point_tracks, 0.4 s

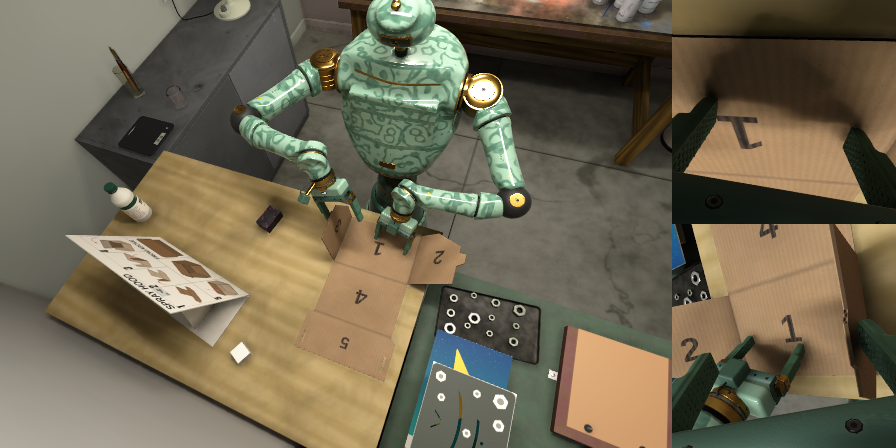R 22 -23 1053, 41 74 53, -77 -3 64, 110. L 185 64 1185, -12 73 68, 81 46 -35, 100. Base. Camera 1114, -12 -46 -88
0: (325.3, 182.8, 0.989)
1: (360.0, 215.7, 1.011)
2: (325.9, 214.8, 1.094)
10: (398.8, 215.7, 1.103)
11: (406.1, 250.9, 1.163)
12: (375.0, 233.8, 1.206)
base: (0.000, 0.000, 0.000)

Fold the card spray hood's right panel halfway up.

0: (340.6, 184.9, 0.958)
1: (375.1, 218.7, 0.987)
2: (338.0, 216.5, 1.066)
10: (398.6, 217.2, 1.110)
11: (405.9, 251.9, 1.171)
12: (375.1, 234.7, 1.213)
